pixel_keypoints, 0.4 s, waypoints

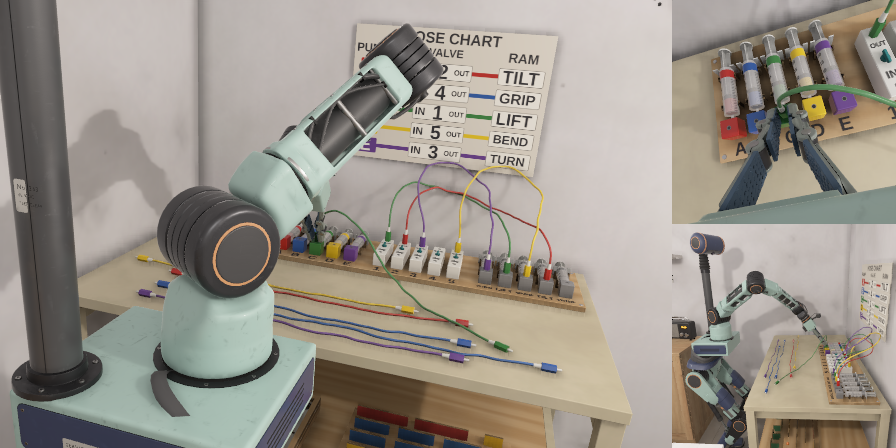R -48 20 1317, 12 59 80, 96 14 -25, 13. Camera 1295, 7 -95 -31

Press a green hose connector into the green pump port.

R470462500469509501488513498
